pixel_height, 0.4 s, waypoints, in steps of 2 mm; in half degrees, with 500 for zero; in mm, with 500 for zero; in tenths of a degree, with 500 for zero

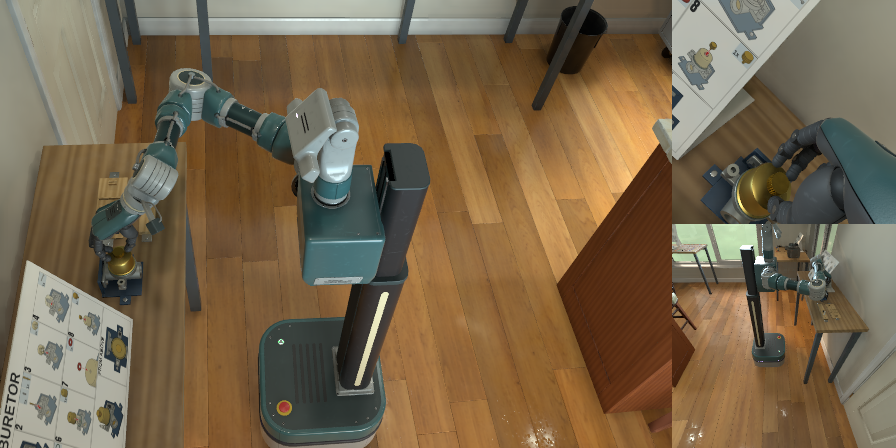R -359 1211 777, 0 100 -2, -95 -1 -33, 25, tips 12 27 124, 25 71 126, 3 65 124, -10 40 60, -22 40 54. Base. Camera 2193, 8 81 59, 100 -9 0

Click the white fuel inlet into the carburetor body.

R117247495500499500503t502498501i499498500m503504501r500501505l501499504
